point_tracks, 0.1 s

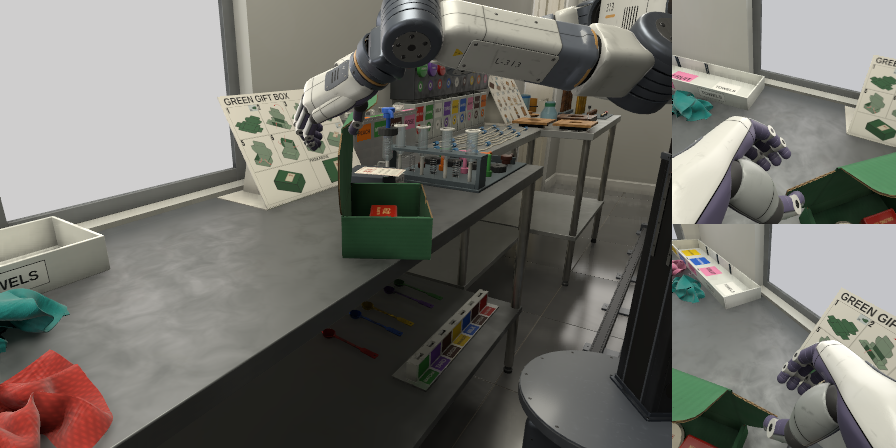R 32 -279 1077, -1 99 -15, -99 0 10, 39, tips 15 20 125, 21 74 125, 4 74 125, -13 75 122, -27 77 109. L -1 -148 736, 8 48 87, 100 0 -10, 40, tips 15 -20 124, 21 -75 125, 4 -74 125, -12 -75 122, -27 -77 109. Base. Camera 348, -2 -94 -33
0: (349.7, 50.1, 1.096)
1: (362.4, 99.2, 1.074)
2: (336.2, 100.0, 1.081)
3: (0.015, 0.020, 0.125)
4: (0.021, 0.074, 0.125)
5: (0.004, 0.074, 0.125)
6: (-0.013, 0.075, 0.122)
7: (-0.027, 0.077, 0.109)
10: (326.9, 67.9, 0.631)
11: (353.9, 126.7, 0.733)
12: (315.5, 127.5, 0.739)
13: (0.015, -0.020, 0.124)
14: (0.021, -0.075, 0.125)
15: (0.004, -0.074, 0.125)
16: (-0.012, -0.075, 0.122)
17: (-0.027, -0.077, 0.109)
base: (0.000, 0.000, 0.000)

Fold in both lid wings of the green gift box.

0: (349.9, 51.9, 1.094)
1: (362.7, 101.1, 1.073)
2: (336.2, 101.8, 1.079)
3: (0.015, 0.019, 0.125)
7: (-0.027, 0.076, 0.109)
10: (327.6, 70.6, 0.634)
11: (354.3, 128.8, 0.736)
12: (316.0, 129.5, 0.742)
13: (0.016, -0.020, 0.124)
15: (0.004, -0.075, 0.125)
17: (-0.028, -0.076, 0.109)
